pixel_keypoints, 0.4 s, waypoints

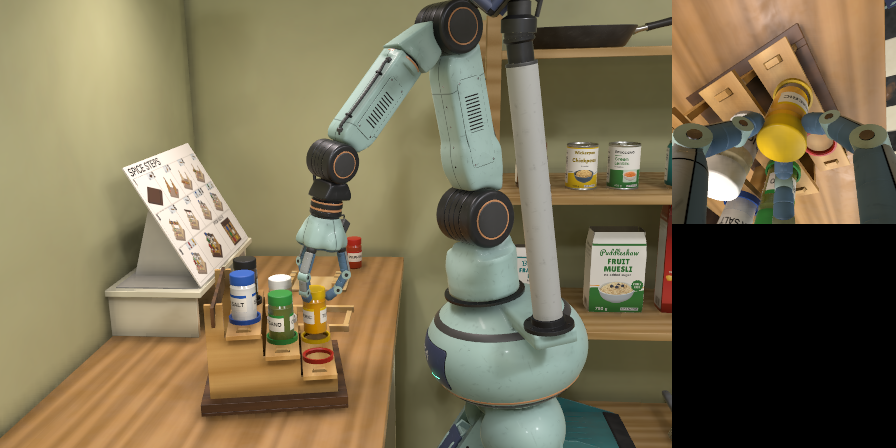R -40 128 1348, -14 96 23, 56 26 -79, 39, tips 0 -28 146, 23 13 146, -24 13 146. Base. Camera 1445, -3 -97 -23

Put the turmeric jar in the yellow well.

R486519501472603497484616506t500513495i485491493m516489492 B500500500
